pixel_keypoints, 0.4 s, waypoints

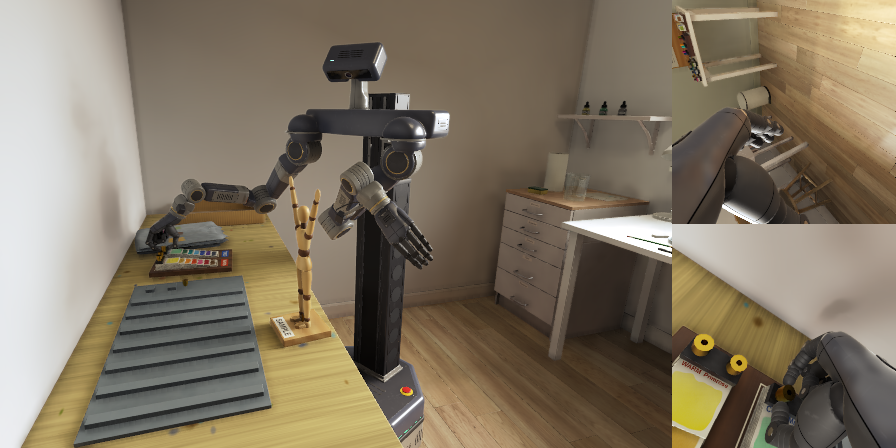R -602 94 1421, -1 96 28, -98 5 -18, 9, tips 17 29 107, 18 63 108, 6 44 66, -10 41 59, -22 40 53. L 200 67 1052, 69 55 47, -14 -54 83, 96, tips 15 12 123, 21 -106 124, 4 -106 125, -13 -107 122, -28 -104 102. Base. Camera 533, 1 -96 -27

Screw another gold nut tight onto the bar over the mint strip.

R324489500331537503326540497t500502499i500498499m500500509r500499508l500499506 L547499500569518500583558500 B500500500
